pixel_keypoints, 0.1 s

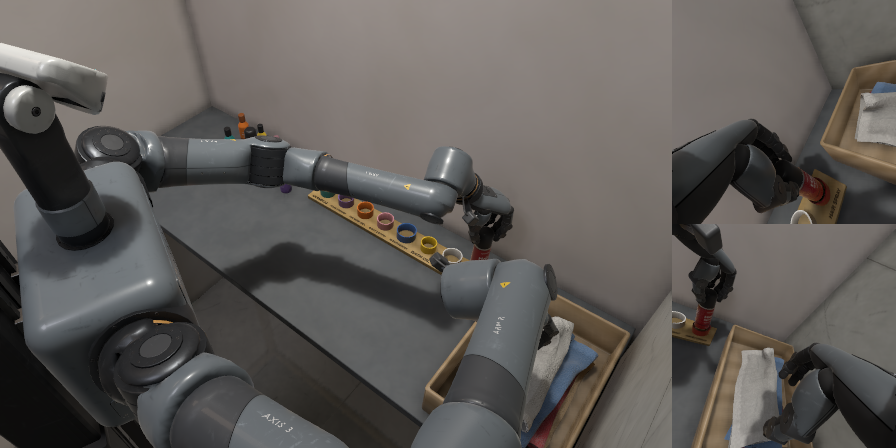R 276 181 818, 4 71 71, 93 -28 22, 58, tips 17 9 124, 27 84 125, 6 84 125, -16 84 121. L 312 23 1045, 3 69 72, -95 24 -19, 26, tips 17 -25 124, 25 -67 125, 6 -68 125, -14 -61 121. Base. Camera 933, -4 -69 -72

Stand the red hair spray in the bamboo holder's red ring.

R684597500646677499689652501t500501500i500500500m500500500r500500500 L659455504641520505654515502t501486497i499508498m500505498r500499500 B500500500
